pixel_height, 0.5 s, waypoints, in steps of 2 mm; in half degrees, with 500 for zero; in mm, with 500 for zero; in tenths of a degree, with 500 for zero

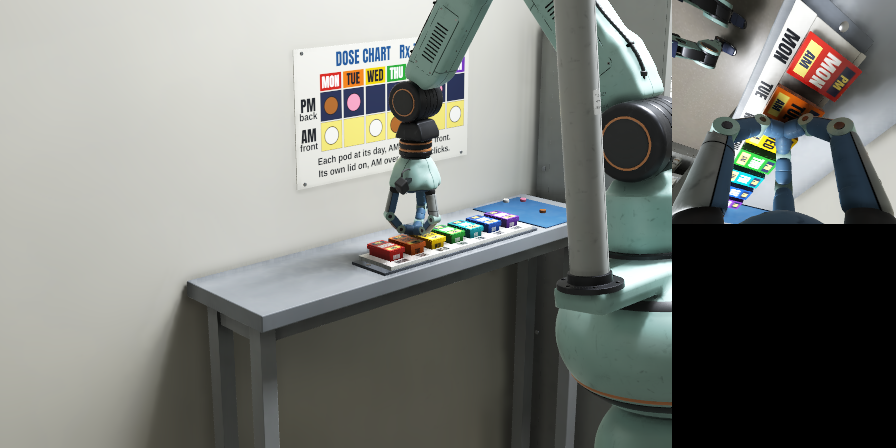R 137 524 1746, 0 100 1, -65 -1 76, 0, tips 0 -6 131, 5 3 131, -6 3 132. Base. Camera 1416, 0 28 96, 100 2 0

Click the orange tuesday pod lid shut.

R407243438500500500510t500512490i484490484m518491484 B500500500
